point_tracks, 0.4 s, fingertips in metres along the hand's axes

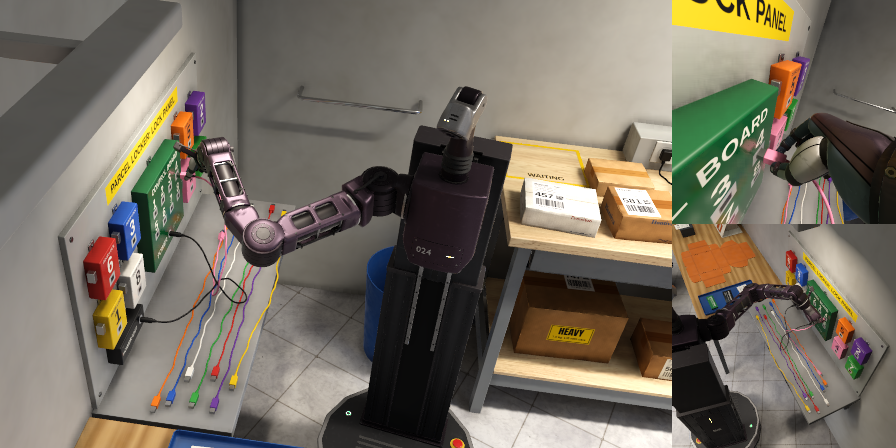R -382 -128 1802, -55 62 57, 9 -63 77, 2, tips 13 30 104, 16 52 106, 6 37 53, -8 36 47, -18 35 43. Base. Camera 2152, 8 -80 -59
0: (208.2, 142.1, 1.734)
1: (186.5, 176.1, 1.793)
2: (188.6, 171.3, 1.810)
3 thumb: (0.013, 0.030, 0.104)
4 index: (0.016, 0.052, 0.106)
5 middle: (0.006, 0.037, 0.053)
6 ring: (-0.008, 0.036, 0.047)
7 little: (-0.018, 0.035, 0.043)
base: (0.000, 0.000, 0.000)

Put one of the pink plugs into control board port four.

0: (206.6, 142.2, 1.732)
1: (185.0, 176.1, 1.792)
2: (187.0, 171.6, 1.808)
3 thumb: (0.020, 0.063, 0.085)
4 index: (0.020, 0.018, 0.085)
5 middle: (0.006, 0.038, 0.054)
6 ring: (-0.009, 0.036, 0.047)
